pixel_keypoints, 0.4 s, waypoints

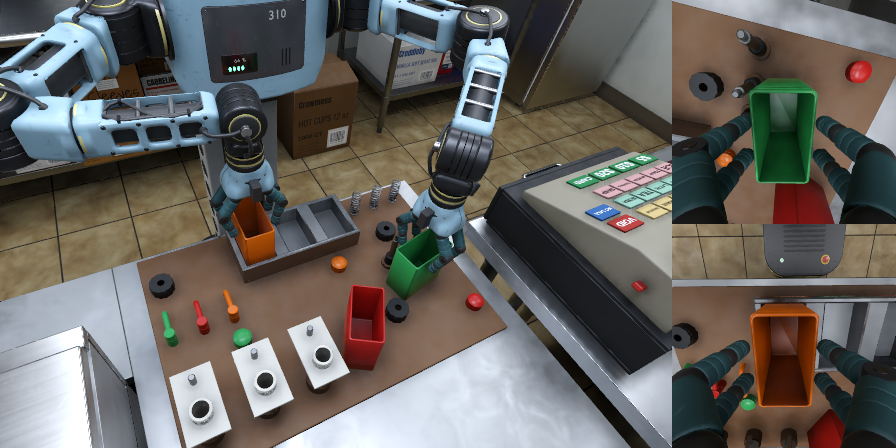R -155 -12 757, -9 65 75, 89 -29 36, 62, tips 19 -39 131, 19 39 131, -19 39 131, -19 -39 131. L 164 44 763, -9 65 75, 63 63 -47, 59, tips 19 37 131, 19 -38 131, -19 -38 131, -19 38 131. Base. Camera 703, 9 -65 -75

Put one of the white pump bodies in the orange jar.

R399397375386490393425473389t500508500i500488499m500489499r500512499 L605470507597550514576522498t500469491i500546483m500545483r500455483 B500500500
